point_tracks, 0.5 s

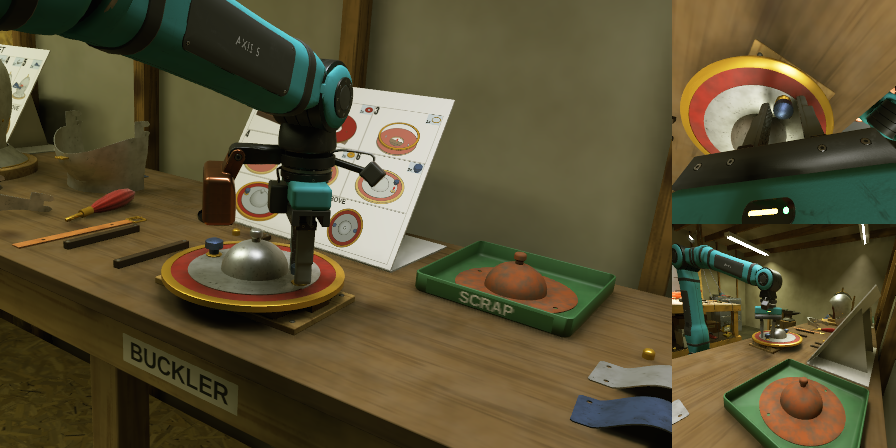R -46 57 816, -7 96 28, 20 29 -94, 35. Camera 342, 7 -96 -28
0: (304.9, 176.9, 0.782)
1: (296.3, 259.8, 0.842)
2: (302.5, 275.0, 0.790)

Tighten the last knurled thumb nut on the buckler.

0: (304.9, 177.1, 0.782)
1: (294.6, 264.8, 0.823)
2: (303.5, 269.8, 0.808)
